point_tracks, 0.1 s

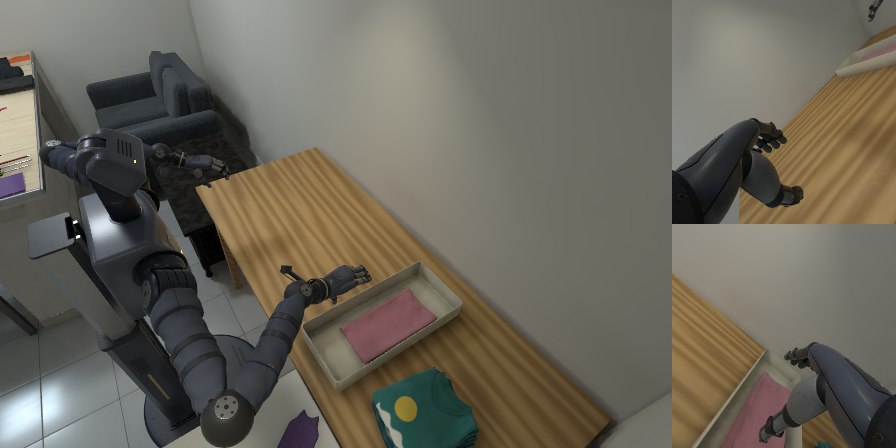R 36 185 1077, 33 47 82, 70 -71 12, 96, tips 15 -12 123, 21 106 124, 4 106 125, -12 106 121, -28 104 102. L -468 -171 1435, 42 61 67, -90 39 20, 68, tips 15 -6 124, 21 -88 125, 4 -88 125, -12 -88 122, -27 -87 110. Base. Camera 1896, 0 -72 -69
0: (333.4, 271.0, 0.978)
1: (333.3, 299.8, 1.070)
2: (360.4, 271.3, 1.084)
3: (0.015, -0.012, 0.123)
4: (0.021, 0.106, 0.124)
5: (0.004, 0.106, 0.125)
6: (-0.012, 0.106, 0.121)
7: (-0.028, 0.104, 0.102)
10: (195.9, 157.5, 1.354)
11: (207.2, 184.3, 1.443)
12: (225.7, 175.2, 1.426)
13: (0.015, -0.006, 0.124)
14: (0.021, -0.088, 0.125)
15: (0.004, -0.088, 0.125)
16: (-0.012, -0.088, 0.122)
17: (-0.027, -0.087, 0.110)
base: (0.000, 0.000, 0.000)

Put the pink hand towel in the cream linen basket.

0: (329.8, 258.8, 0.993)
1: (330.1, 288.2, 1.084)
2: (355.9, 259.5, 1.101)
6: (-0.012, 0.107, 0.121)
7: (-0.028, 0.104, 0.103)
10: (196.0, 157.4, 1.355)
11: (207.2, 184.3, 1.444)
12: (225.7, 175.1, 1.426)
14: (0.021, -0.089, 0.125)
15: (0.004, -0.089, 0.125)
16: (-0.013, -0.088, 0.122)
17: (-0.028, -0.090, 0.109)
